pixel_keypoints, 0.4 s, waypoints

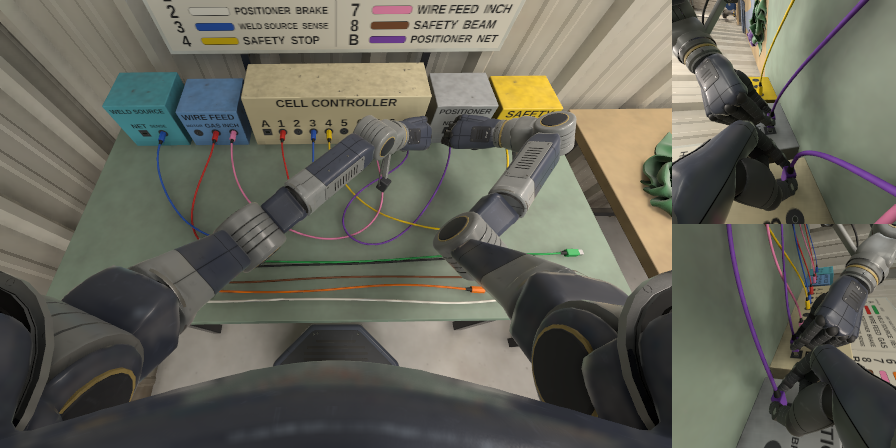R 307 -226 746, -4 -31 95, -100 -1 -5, 4, tips 17 34 124, 15 60 126, 7 45 63, -10 43 56, -22 42 51. L 190 -225 746, 1 -33 94, -100 2 1, 4, tips 15 -34 124, 15 -60 126, 7 -45 63, -10 -43 56, -22 -42 51. Base. Head 0 63. Camera 621, 0 -45 -89

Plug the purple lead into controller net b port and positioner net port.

R635371503615370502610369503t499509498i502490497m500500501r500500501l500500500 L581374504566371503572371504t501490497i501509497m500500501r500500500l501500500
